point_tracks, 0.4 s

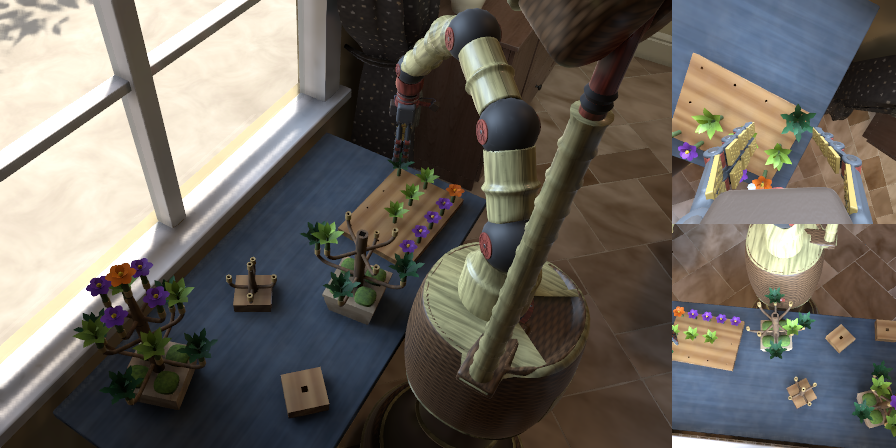R 200 -238 1842, -3 67 74, 10 -73 67, 90. Base. Camera 1390, 3 -66 -75
0: (404.3, 114.2, 1.753)
1: (399.4, 157.5, 1.805)
2: (400.5, 134.4, 1.879)
base: (0.000, 0.000, 0.000)

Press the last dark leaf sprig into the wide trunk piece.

0: (406.6, 118.3, 1.795)
1: (401.7, 160.4, 1.847)
2: (402.8, 137.3, 1.921)
